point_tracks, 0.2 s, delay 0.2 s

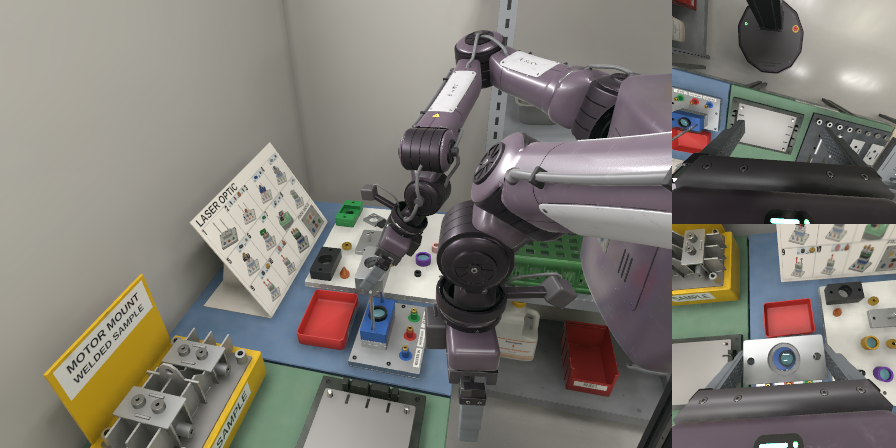R 76 84 929, -40 67 63, 29 -56 78, 104. L 151 191 552, 9 83 55, -12 56 -82, 110. Base. Camera 782, -9 -82 -56
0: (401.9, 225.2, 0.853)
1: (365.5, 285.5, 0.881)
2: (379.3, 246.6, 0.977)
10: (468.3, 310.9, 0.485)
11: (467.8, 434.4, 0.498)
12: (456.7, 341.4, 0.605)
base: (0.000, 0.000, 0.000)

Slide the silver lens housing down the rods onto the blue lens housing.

0: (402.5, 237.2, 0.869)
1: (367.2, 294.3, 0.900)
2: (379.6, 258.2, 0.988)
10: (469.2, 310.9, 0.484)
11: (468.6, 434.6, 0.498)
12: (457.4, 341.3, 0.604)
